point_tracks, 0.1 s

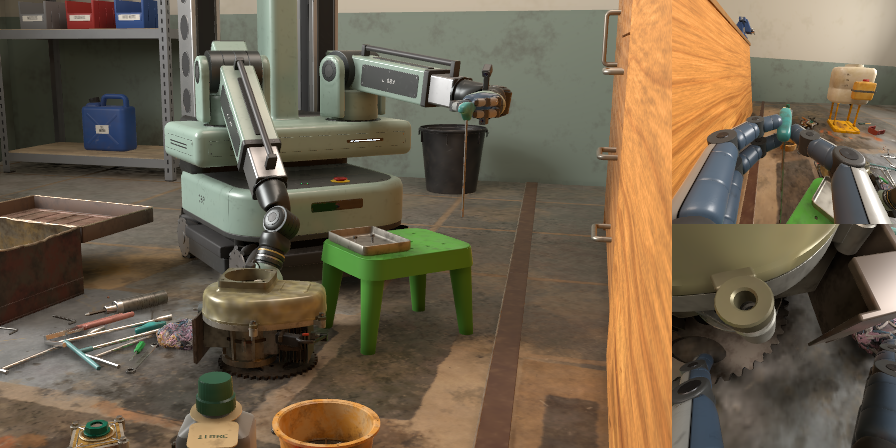R -183 222 1659, -28 91 -29, -93 -19 31, 126, tips 0 -86 140, 12 101 131, -12 100 132. L 269 -230 1632, -38 19 -91, -93 -8 37, 5, tips 0 13 145, 12 -10 145, -12 -8 146. Camera 585, 0 -98 -21
0: (262.3, 277.7, 1.694)
1: (277.0, 341.7, 1.637)
2: (212.0, 325.0, 1.682)
3: (0.000, -0.086, 0.140)
4: (0.012, 0.101, 0.131)
5: (-0.012, 0.100, 0.132)
10: (483.7, 103.3, 1.740)
11: (464.5, 106.8, 1.636)
12: (476.8, 107.2, 1.627)
13: (0.000, 0.013, 0.145)
14: (0.012, -0.010, 0.145)
15: (-0.012, -0.008, 0.146)

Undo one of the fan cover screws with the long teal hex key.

0: (264.0, 275.6, 1.708)
1: (279.0, 339.9, 1.657)
2: (214.4, 322.5, 1.700)
3: (0.000, -0.085, 0.141)
4: (0.012, 0.102, 0.130)
5: (-0.012, 0.104, 0.128)
10: (483.6, 103.3, 1.740)
11: (465.6, 106.8, 1.635)
12: (475.6, 107.1, 1.628)
13: (0.000, -0.004, 0.137)
14: (0.012, 0.006, 0.137)
15: (-0.012, 0.007, 0.138)
